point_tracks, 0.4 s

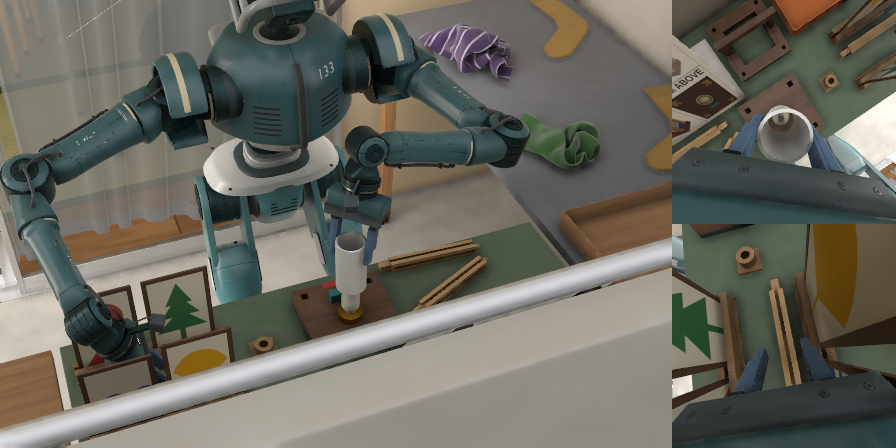R -309 272 1681, 47 53 71, 36 61 -70, 46. L 27 52 1714, -12 90 42, -90 -28 33, 57. Base. Camera 1378, 0 -75 -66
0: (121.4, 344.8, 1.597)
1: (159.5, 360.6, 1.704)
2: (168.1, 387.2, 1.658)
10: (358.6, 191.9, 1.663)
11: (331.0, 245.3, 1.726)
12: (369.1, 257.6, 1.701)
base: (0.000, 0.000, 0.000)

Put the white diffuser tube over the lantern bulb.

0: (121.3, 344.8, 1.597)
1: (159.4, 360.5, 1.705)
2: (168.0, 387.2, 1.658)
10: (358.1, 196.6, 1.671)
11: (333.0, 250.5, 1.733)
12: (366.1, 261.1, 1.710)
